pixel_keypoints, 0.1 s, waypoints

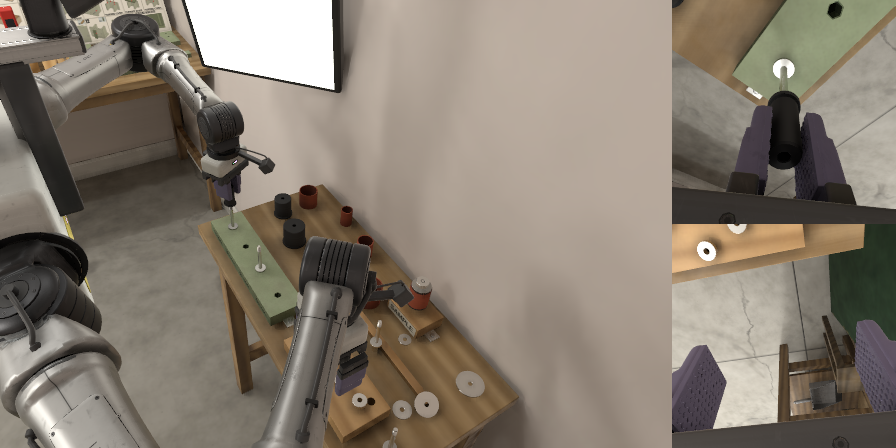R -10 182 680, -6 74 67, 53 60 -61, 94. L -244 -78 1096, -6 74 68, -48 57 -66, 20. Base. Camera 842, 6 -74 -67

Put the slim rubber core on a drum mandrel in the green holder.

R496611500 L388390510389460511398450507 B500500500
